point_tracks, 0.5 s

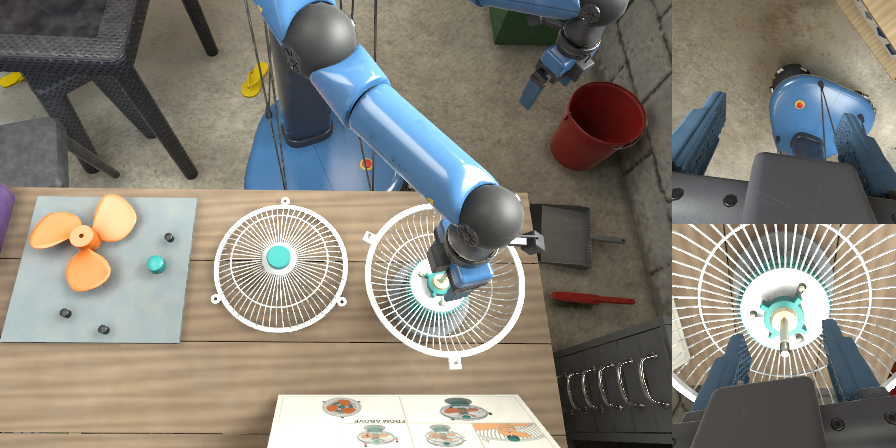R 176 78 783, -2 38 92, -22 -90 37, 63. L 426 -273 1005, -2 38 92, -82 52 -23, 94. Base. Camera 918, 2 -38 -92
0: (465.7, 246.3, 0.672)
1: (454.2, 297.3, 0.768)
2: (438.3, 248.1, 0.798)
10: (571.8, 46.4, 0.894)
11: (524.1, 101.5, 0.992)
12: (564.9, 75.9, 1.018)
base: (0.000, 0.000, 0.000)

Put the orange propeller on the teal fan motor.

0: (422.0, 243.6, 0.642)
1: (417.4, 294.4, 0.739)
2: (398.6, 247.6, 0.766)
